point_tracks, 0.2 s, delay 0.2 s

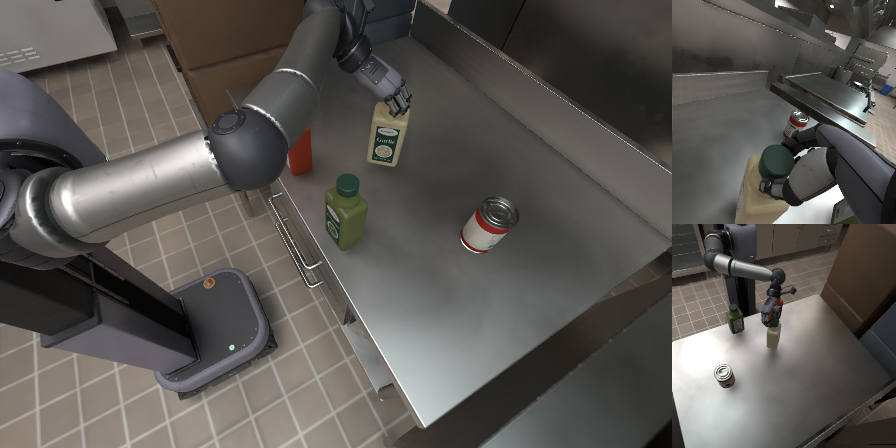R 117 -250 609, 34 16 93, 69 62 -36, 34, tips 13 14 104, 18 61 106, 3 62 106, -10 53 102. Camera 1495, 2 -52 -85
0: (381.0, 59.6, 0.498)
1: (383.0, 92.7, 0.619)
2: (403.4, 105.4, 0.599)
3: (0.013, 0.014, 0.104)
4: (0.018, 0.061, 0.106)
5: (0.003, 0.062, 0.106)
6: (-0.010, 0.053, 0.102)

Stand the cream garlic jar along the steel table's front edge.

0: (375.5, 60.8, 0.494)
1: (381.4, 95.8, 0.612)
2: (396.3, 104.9, 0.597)
3: (0.015, 0.043, 0.095)
4: (0.017, 0.043, 0.101)
5: (0.003, 0.050, 0.102)
6: (-0.010, 0.051, 0.101)
